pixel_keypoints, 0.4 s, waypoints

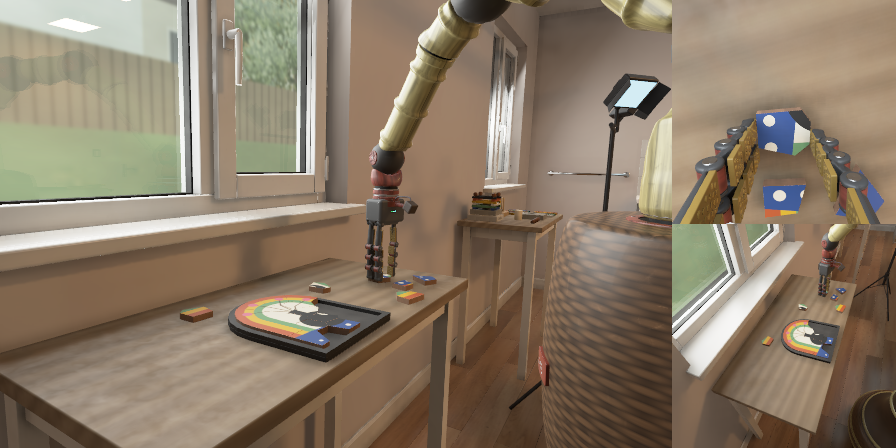R 118 115 1124, -2 99 13, 73 -7 68, 49. Camera 289, 2 -99 -13

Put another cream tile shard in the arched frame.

R545475451538553448549547455
